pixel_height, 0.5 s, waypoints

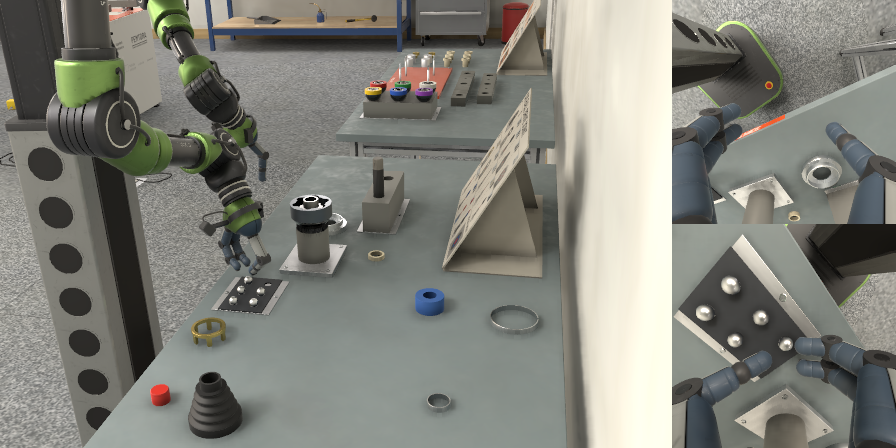R -203 673 1286, 0 100 0, -66 0 75, 21, tips 0 -20 130, 12 18 131, -12 18 130. L -238 605 1593, 0 100 0, 72 0 70, 87, tips 0 53 145, 12 -51 147, -12 -51 147. Base. Camera 706, -2 41 91, 100 5 0

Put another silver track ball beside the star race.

R248283004500501500501t500500500i500500500m500500500 L243181101500500500501t500500500i500500500m500499500 B500500500
